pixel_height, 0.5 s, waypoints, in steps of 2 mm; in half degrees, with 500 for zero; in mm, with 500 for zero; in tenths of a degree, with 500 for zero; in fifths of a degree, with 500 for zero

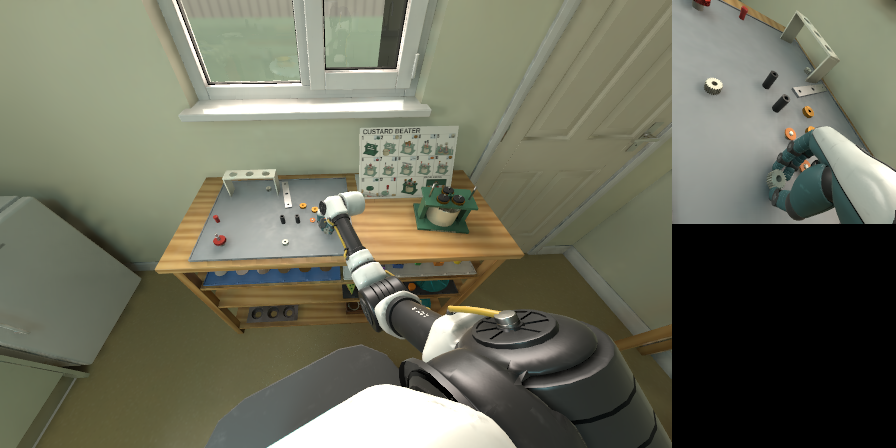R -35 667 572, 1 100 0, -69 1 73, 15, tips 15 30 125, 24 61 127, 6 59 126, -10 40 66, -21 39 59. Base. Head -25 48. Camera 1542, 0 74 67, 100 0 0

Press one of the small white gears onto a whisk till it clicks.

R326229436499500500485t501515495i498490497m499493497r500500497l501500497 B500500500
